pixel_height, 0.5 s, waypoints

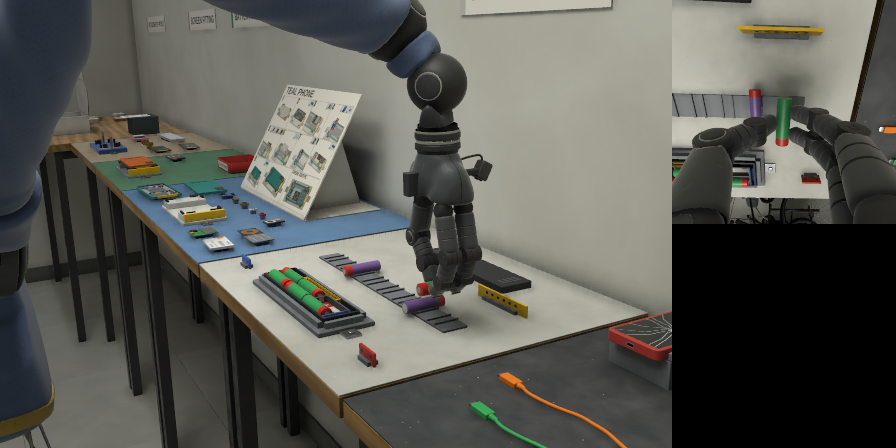R 131 334 961, 2 100 1, 41 0 -91, 13, tips 0 -19 176, 15 16 178, -15 16 178. Base. Camera 402, -1 25 97, 100 3 0

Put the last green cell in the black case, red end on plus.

R389266080500578501487t500507497i500495498m500494498 B500500500
